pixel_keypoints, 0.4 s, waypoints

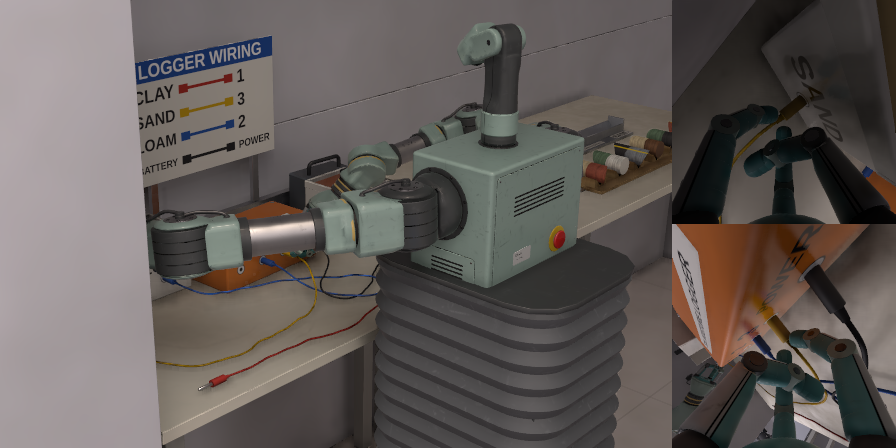R -87 54 2344, -65 75 13, 69 65 -33, 23, tips 0 28 101, 13 8 146, -13 8 147. L -486 171 2052, -23 69 69, -44 -70 55, 24, tips 0 -28 102, 14 -8 146, -14 -8 146. Base. Camera 1821, 0 -93 -37

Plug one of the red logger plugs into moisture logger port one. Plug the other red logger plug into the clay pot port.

R496418468458470482467487480t500500501i500500500m500500500 L246505473229566467241585471t500500500i499501499m500500500 B500500500
